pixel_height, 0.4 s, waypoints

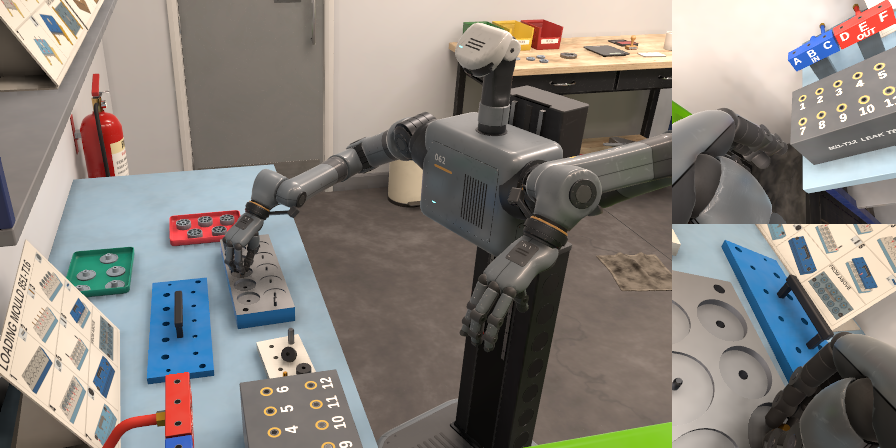R -228 875 1438, -8 100 -4, -63 -8 -77, 0, tips 17 36 123, 24 54 124, 6 53 124, -14 42 57. L 256 598 840, 0 100 0, 79 -1 61, 96, tips 17 13 122, 29 -106 123, 6 -107 125, -18 -107 121. Base. Camera 928, 0 46 89, 100 -1 0

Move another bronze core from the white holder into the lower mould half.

R242267054500500500502t500498500i500501500m500501500r500499500 L497317330 B500500500
